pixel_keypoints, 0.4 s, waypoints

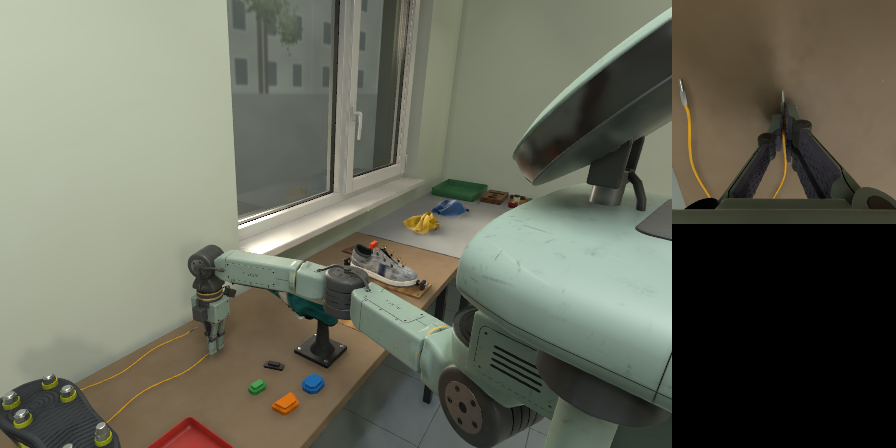R -326 323 1038, -4 94 34, 88 19 -43, 3. Base. Camera 1439, 3 -94 -33

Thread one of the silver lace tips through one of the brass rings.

R374617496372672500383679493
